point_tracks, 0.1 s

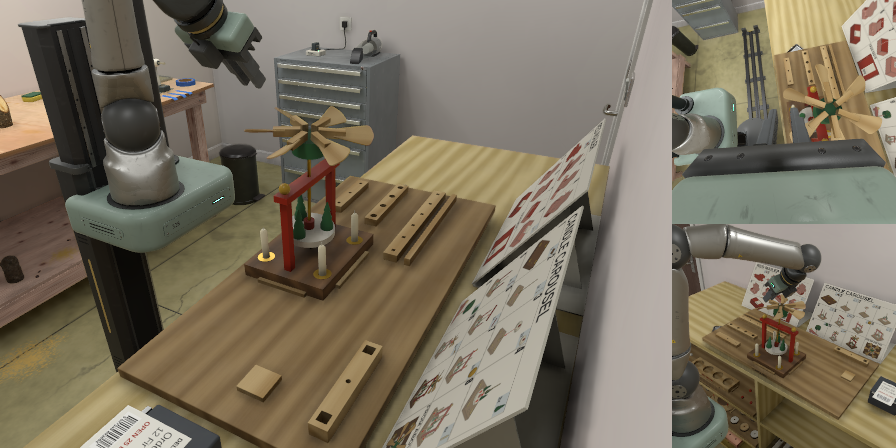R -134 -231 788, 34 38 86, 84 29 -46, 18. Base. Camera 1381, -1 -88 -48
0: (207.2, 20.7, 0.685)
1: (241.0, 74.5, 0.797)
2: (259.1, 78.3, 0.779)
base: (0.000, 0.000, 0.000)

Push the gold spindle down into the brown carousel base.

0: (192.7, 25.6, 0.686)
1: (237.5, 73.5, 0.796)
2: (253.3, 78.2, 0.775)
